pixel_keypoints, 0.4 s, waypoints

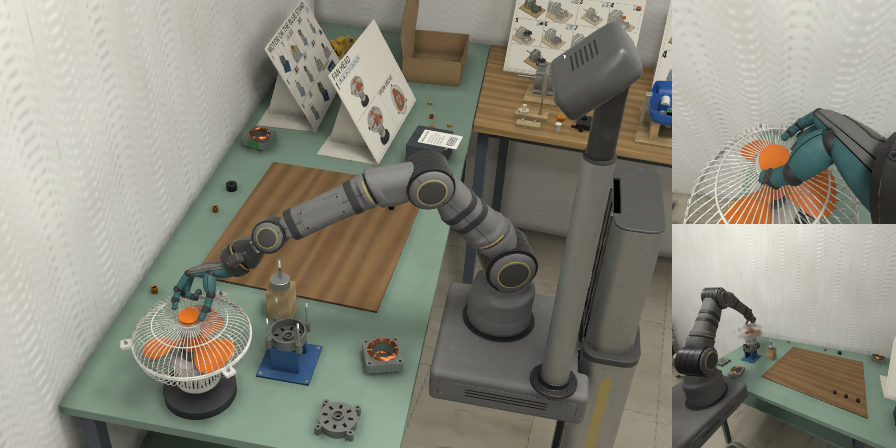R -282 164 1606, -34 94 -4, -86 -29 41, 33, tips 13 8 105, 13 71 106, 6 37 62. Base. Camera 1297, -1 -81 -59

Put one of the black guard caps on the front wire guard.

R398487522384577527369567524t500511500i500490500m500500500 B500500500
